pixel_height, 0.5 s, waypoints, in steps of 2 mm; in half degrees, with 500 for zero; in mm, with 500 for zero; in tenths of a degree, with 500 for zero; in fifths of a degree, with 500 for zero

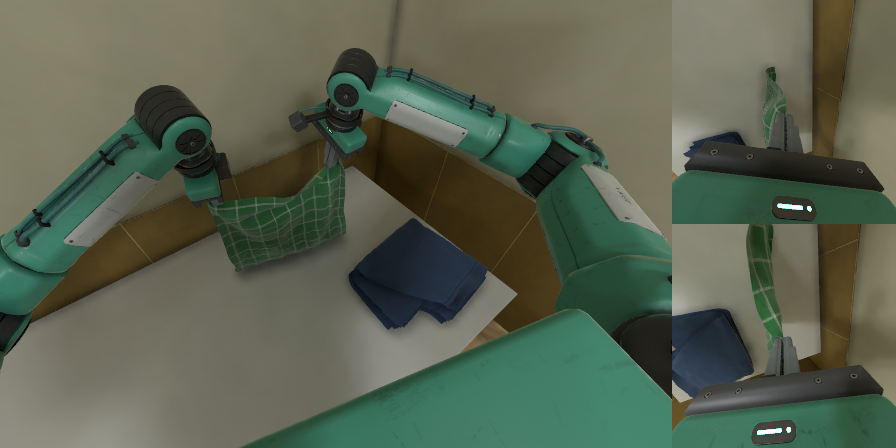R -13 403 540, -19 95 25, -59 -32 74, 2. L -235 402 419, -10 95 30, -31 -32 90, 1. Base. Head -20 49. Camera 1540, 0 75 66, 100 0 0

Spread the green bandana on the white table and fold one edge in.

R314160586505520504501 L181195586506504503502 B500500500 E500500
